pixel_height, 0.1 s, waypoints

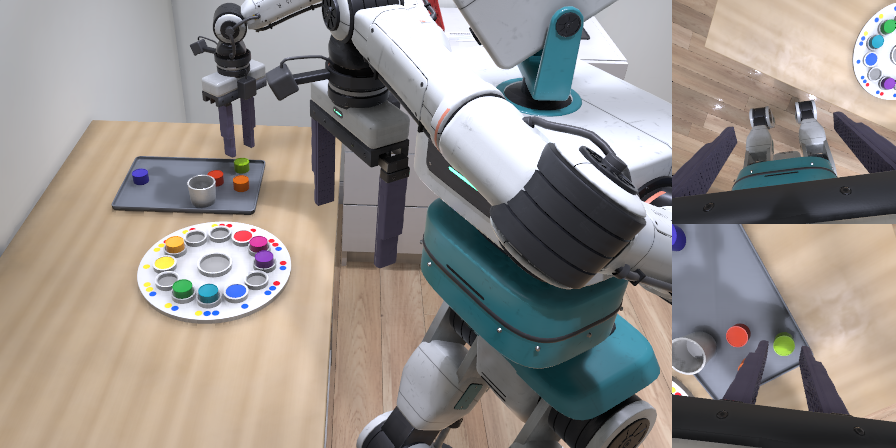R -188 726 1252, 0 100 0, 64 0 77, 41. L 28 488 663, 0 100 0, -50 0 86, 128. Base. Camera 790, 1 59 80, 100 -2 0

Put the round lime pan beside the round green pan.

R240156038500499500500 L353222301 B500500500
